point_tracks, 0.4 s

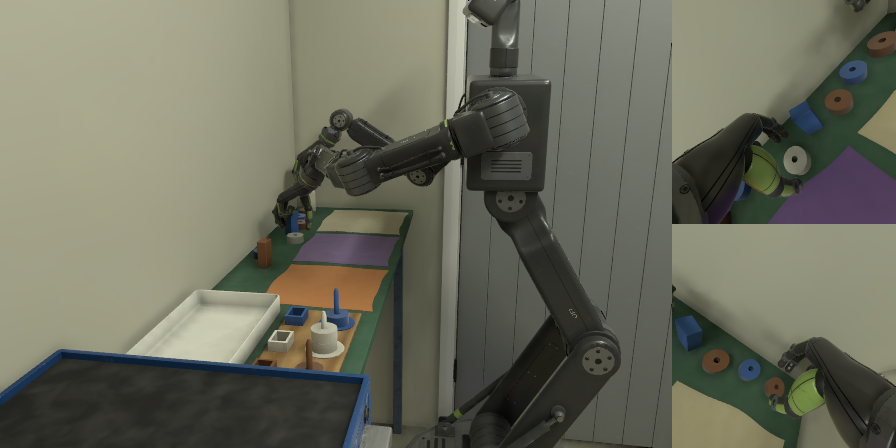R -83 -135 1950, 3 96 28, -98 -3 18, 42, tips 15 18 125, 24 76 125, 7 75 125, -10 40 66, -21 39 59. L -116 0 1739, 3 96 29, 90 10 -43, 64, tips 15 -7 125, 24 -87 126, 6 -86 125, -10 -41 66, -22 -40 60. Base. Camera 532, -2 -96 -28
0: (307.5, 143.5, 1.917)
1: (318.4, 181.0, 1.944)
2: (299.5, 180.8, 1.956)
3: (0.015, 0.018, 0.125)
4: (0.024, 0.076, 0.125)
5: (0.007, 0.075, 0.125)
6: (-0.010, 0.040, 0.066)
7: (-0.021, 0.039, 0.059)
10: (292.2, 182.0, 1.705)
11: (307.3, 224.5, 1.721)
12: (281.7, 221.6, 1.757)
13: (0.015, -0.007, 0.125)
14: (0.024, -0.087, 0.126)
15: (0.006, -0.086, 0.125)
16: (-0.010, -0.041, 0.066)
17: (-0.022, -0.040, 0.060)
base: (0.000, 0.000, 0.000)

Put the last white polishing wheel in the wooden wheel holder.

0: (307.4, 143.5, 1.916)
1: (318.4, 181.0, 1.944)
2: (299.4, 180.7, 1.956)
4: (0.024, 0.075, 0.126)
5: (0.006, 0.076, 0.125)
10: (291.7, 192.9, 1.712)
11: (306.8, 235.1, 1.728)
12: (281.2, 232.0, 1.764)
15: (0.006, -0.087, 0.125)
17: (-0.021, -0.040, 0.059)
